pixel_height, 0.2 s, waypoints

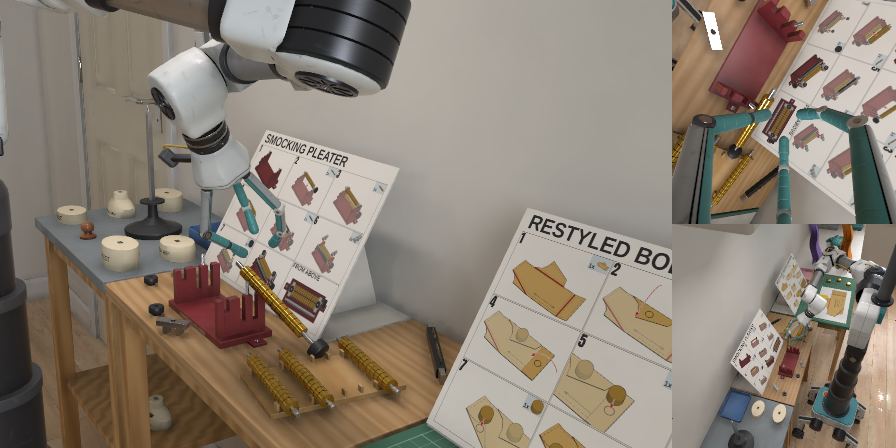R -114 344 1087, 25 84 49, 70 -51 51, 40, tips 0 -26 199, 23 13 199, -23 13 199. Camera 500, 1 28 96, 100 -3 0

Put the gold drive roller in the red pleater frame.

R271255144504489518499t500500500i500500500m500500500
